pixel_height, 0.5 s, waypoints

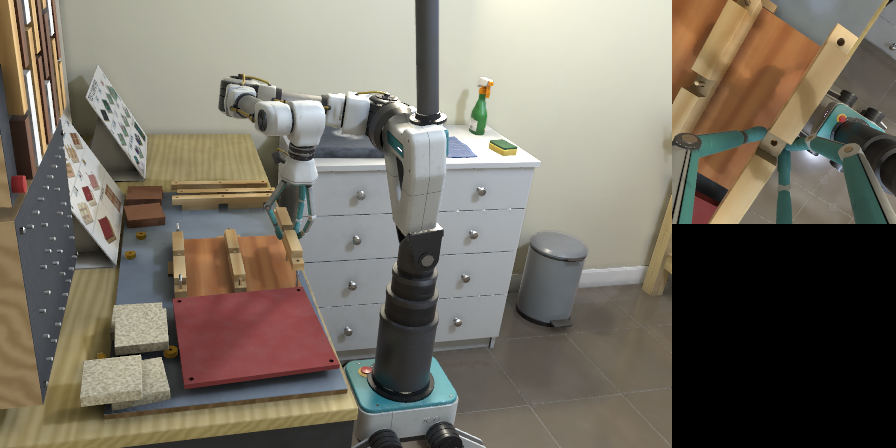R -54 693 1389, -5 100 4, 96 4 28, 16, tips 0 -29 199, 2 4 199, -7 5 197. Base. Camera 784, 3 43 90, 100 -7 0

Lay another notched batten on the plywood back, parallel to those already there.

R292235087499500498485t500516496i494484495m506491497 B500500500
